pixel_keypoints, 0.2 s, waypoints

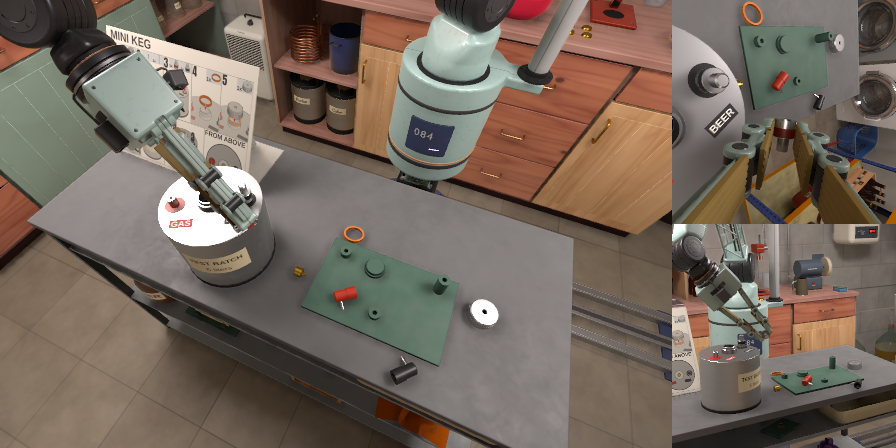R -161 -17 537, 56 71 42, 55 6 -83, 24. Camera 671, 1 -57 -82

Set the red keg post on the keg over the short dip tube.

R329386532384475495391466515
